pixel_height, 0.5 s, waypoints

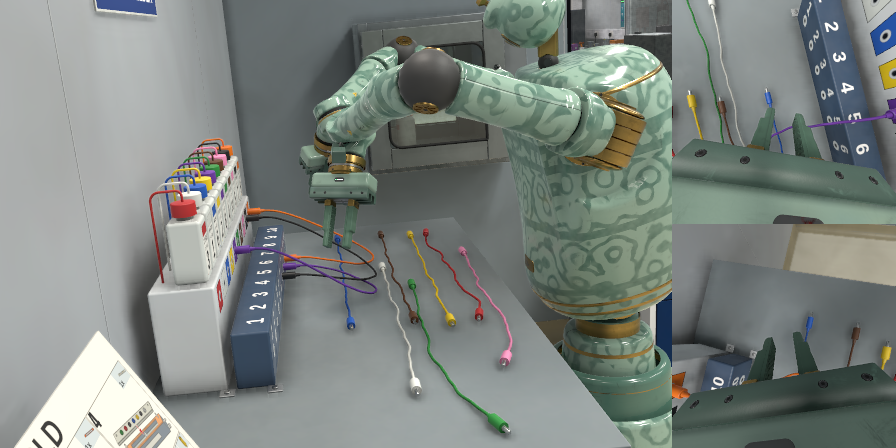R -72 360 1708, -25 87 43, 89 3 45, 26. L -31 362 1272, -20 87 -45, -92 -1 39, 26. Base. Camera 504, -2 25 97, 100 9 0

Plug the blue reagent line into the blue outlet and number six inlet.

R335221052502551498500 L347296052500449499500
